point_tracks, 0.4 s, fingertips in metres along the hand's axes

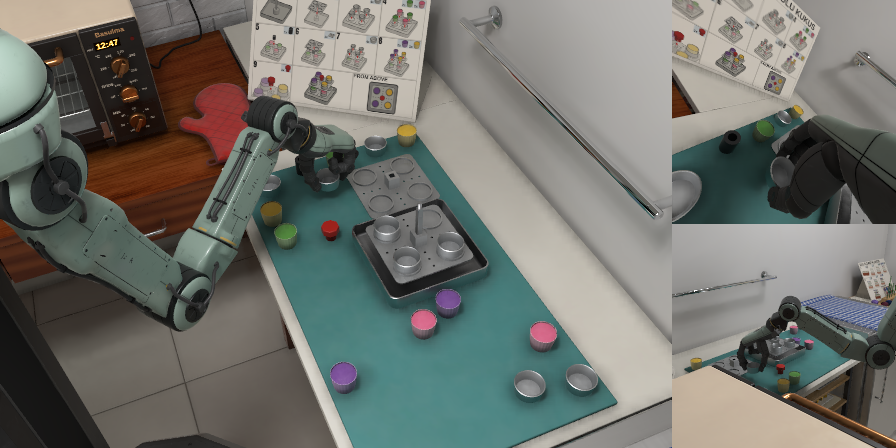R -17 -96 1483, 6 69 72, 74 -51 43, 39, tips 19 27 148, 31 85 150, 8 85 149, -13 49 74. Camera 1866, -6 -69 -72
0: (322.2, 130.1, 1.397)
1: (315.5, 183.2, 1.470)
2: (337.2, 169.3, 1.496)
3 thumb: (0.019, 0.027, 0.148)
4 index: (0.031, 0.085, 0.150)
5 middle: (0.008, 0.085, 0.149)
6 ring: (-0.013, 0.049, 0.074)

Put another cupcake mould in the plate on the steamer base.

0: (363.9, 135.0, 1.344)
1: (357.3, 187.7, 1.422)
2: (373.9, 177.1, 1.440)
3 thumb: (0.021, 0.045, 0.144)
4 index: (0.030, 0.076, 0.148)
5 middle: (0.008, 0.076, 0.147)
6 ring: (-0.013, 0.050, 0.070)
